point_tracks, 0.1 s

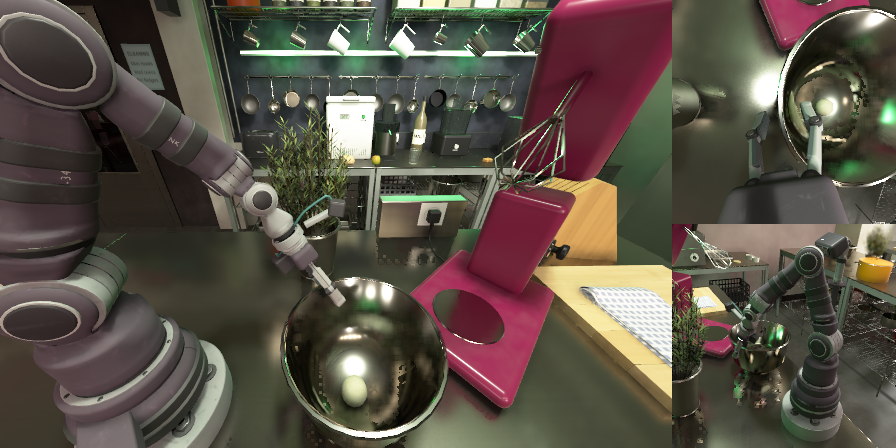R -12 111 377, 47 76 45, 50 19 -85, 40. Camera 411, 0 -86 -51
0: (287.4, 236.6, 0.323)
1: (320.0, 281.5, 0.402)
2: (336.9, 297.2, 0.351)

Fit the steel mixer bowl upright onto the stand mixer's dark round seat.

0: (287.1, 236.6, 0.323)
1: (324.6, 286.0, 0.386)
2: (330.7, 291.7, 0.368)
